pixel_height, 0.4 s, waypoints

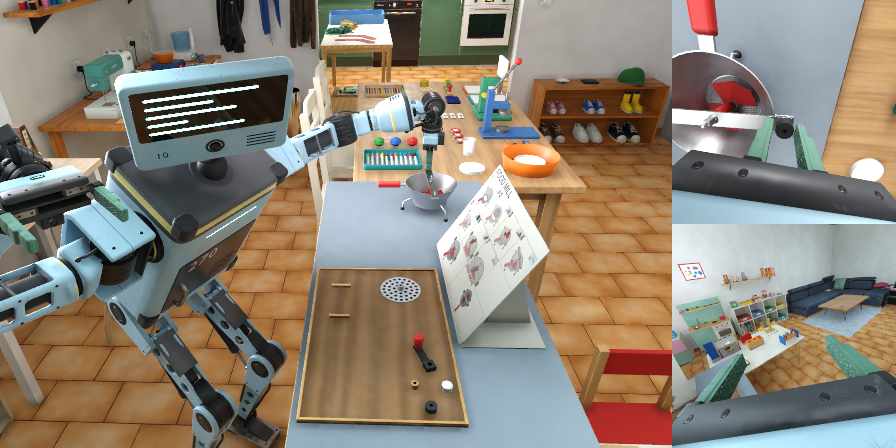R -352 330 563, 75 17 -64, -63 -9 -77, 110. L 300 700 1562, 0 100 0, 20 0 98, 30. Base. Camera 823, -1 51 86, 100 3 0

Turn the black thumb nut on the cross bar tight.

L428163122500500500491 B500500500
